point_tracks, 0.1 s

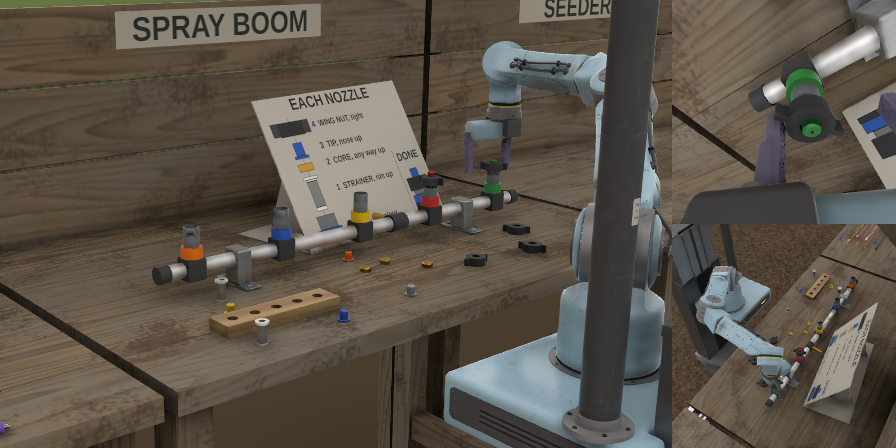R 337 -125 2074, 0 96 27, -94 10 -34, 70. Base. Camera 1375, 1 -96 -27
0: (503.7, 102.4, 2.042)
1: (520.6, 159.7, 2.089)
2: (481.5, 163.0, 2.058)
base: (0.000, 0.000, 0.000)

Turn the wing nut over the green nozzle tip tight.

0: (506.1, 104.1, 2.021)
1: (523.2, 161.9, 2.068)
2: (483.7, 165.4, 2.037)
base: (0.000, 0.000, -0.001)
